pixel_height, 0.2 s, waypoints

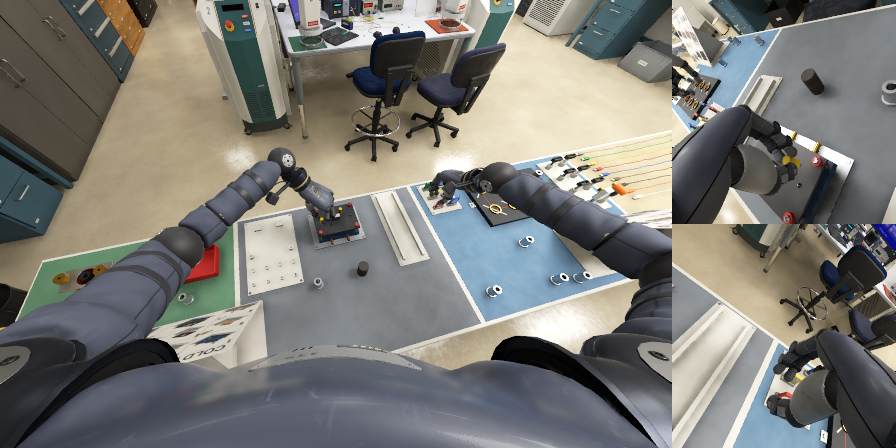R 334 583 459, 0 100 0, -25 0 97, 25, tips 15 27 125, 24 67 126, 6 66 125, -10 40 66, -22 39 60. L -49 611 393, 0 100 -1, -94 0 34, 4, tips 15 -38 124, 24 -56 125, 6 -58 125, -10 -41 58, -21 -41 52. Base. Head 0 59. Camera 735, 0 85 52, 100 0 0

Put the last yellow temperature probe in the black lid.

R437196152500500500501t500500500i500500500m500500500r500500500l500500500 L326216119501507500496t501496499i499502499m500502499r501500500l500500500 B500500500
